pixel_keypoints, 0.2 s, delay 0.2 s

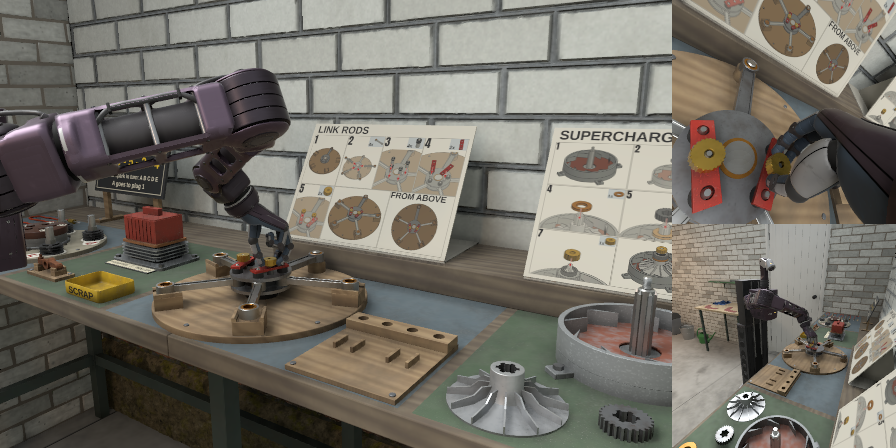R -126 67 1068, 0 98 21, 89 -10 45, 17, tips 12 25 104, 21 54 105, 5 55 105, -8 33 49, -18 33 44. Base. Camera 384, -1 -98 -22

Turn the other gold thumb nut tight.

R431458500429550512439552488t503515495i498491497m501492497r499502498l500501499
